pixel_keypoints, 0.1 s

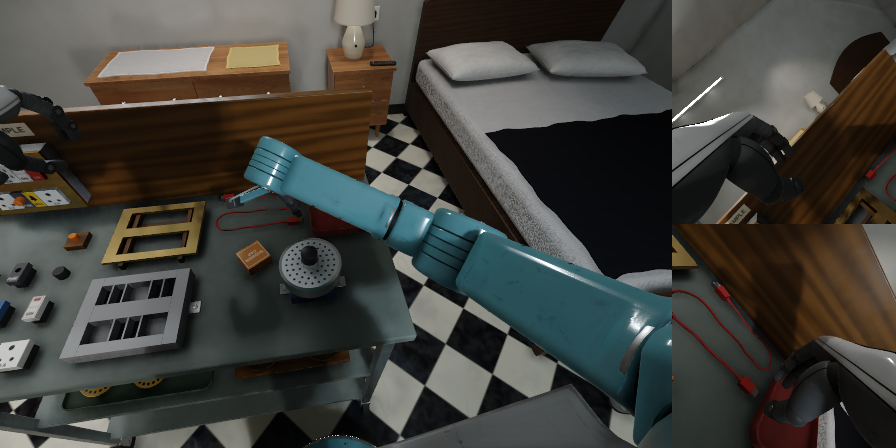R -85 -44 659, 18 60 78, -13 -77 63, 28, tips 15 25 125, 24 68 125, 6 69 125. L -374 -103 409, 4 18 98, -8 98 -18, 29, tips 15 -25 124, 24 -69 125, 6 -69 125. Base. Camera 553, 0 -64 -77

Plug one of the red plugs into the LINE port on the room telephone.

R440411513458486505458460512t500500500i500500500m500500500 L125307500222414499231359501t500500500i500499500m500500500 B500500500
